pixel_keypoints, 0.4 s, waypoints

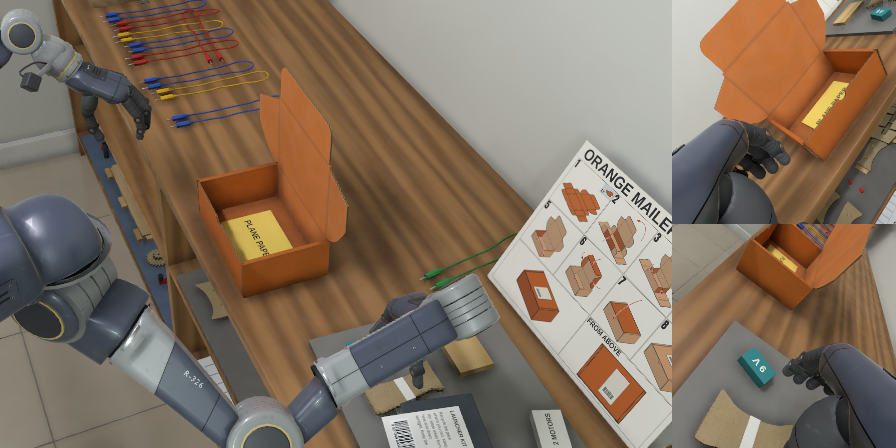R 100 193 1346, -4 75 65, -35 -63 70, 93, tips 15 -7 124, 21 101 125, 4 101 126, -13 102 122, -27 98 106. L -386 -163 1606, 10 75 65, -99 8 6, 57, tips 15 -10 124, 21 -83 125, 4 -82 125, -12 -84 122, -27 -85 109. Base. Camera 1925, 4 -76 -65

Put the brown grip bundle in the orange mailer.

R578628509588748511553672506t500500500i500500500m500500500r500500500l499503498 L266277500261366500307360500t500500500i500500500m500500500r500500500l500500500 B500500500
